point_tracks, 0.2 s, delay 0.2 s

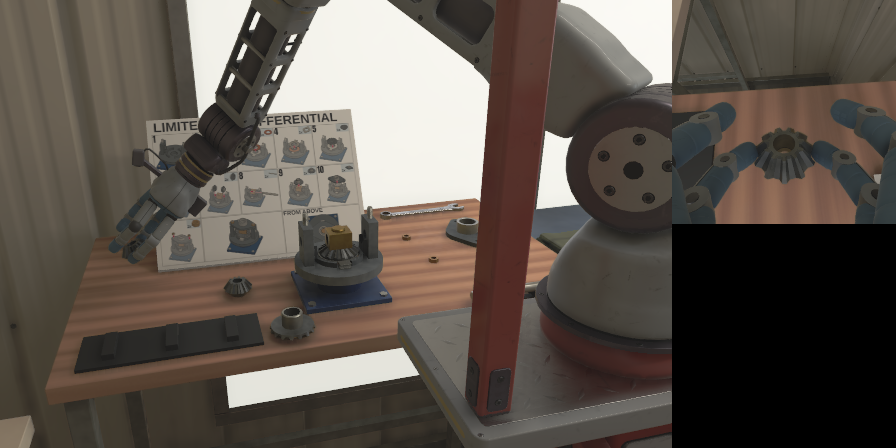R -344 29 969, -69 71 12, -20 -35 91, 70, tips 18 -43 146, 18 43 147, -18 29 148, -18 -30 149. Base. Camera 496, -2 -93 -37
0: (175.6, 188.3, 0.954)
1: (125.1, 250.9, 0.928)
2: (131.7, 230.4, 1.010)
3: (0.018, -0.043, 0.146)
4: (0.018, 0.043, 0.147)
5: (-0.018, 0.029, 0.148)
6: (-0.018, -0.030, 0.149)
base: (0.000, 0.000, 0.000)

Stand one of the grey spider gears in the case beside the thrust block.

0: (179.8, 167.6, 0.932)
1: (144.8, 240.1, 0.924)
2: (156.6, 219.7, 1.008)
3: (0.018, -0.042, 0.146)
5: (-0.018, 0.019, 0.146)
6: (-0.018, -0.018, 0.146)
